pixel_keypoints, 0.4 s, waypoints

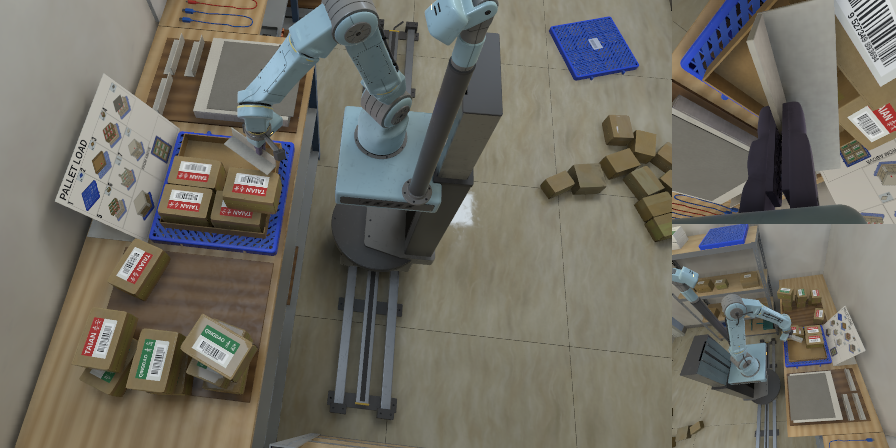R -211 -207 1336, -8 41 91, -60 71 -38, 2. Base. Camera 1391, 0 -39 -92

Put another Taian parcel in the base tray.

R439388480440423479435425482 B500500500
